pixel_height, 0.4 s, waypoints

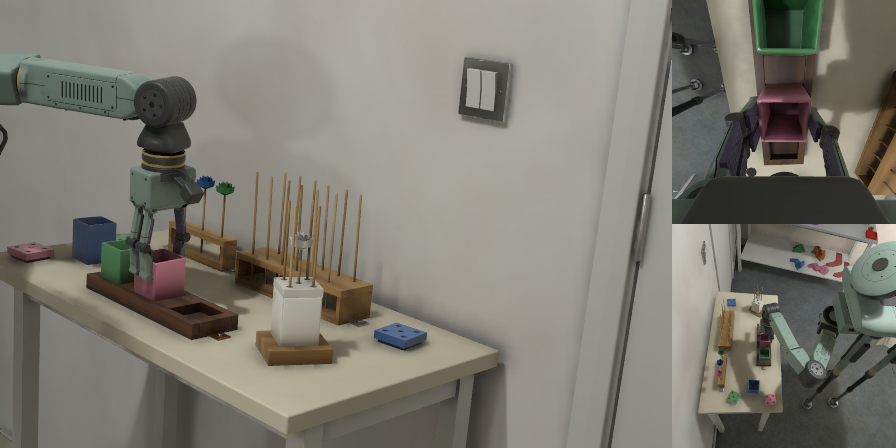R -230 445 1525, 0 100 6, 71 -4 70, 55. Base. Camera 520, 2 23 97, 100 -8 0

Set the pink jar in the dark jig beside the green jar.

R159264068493500500490 B500500500
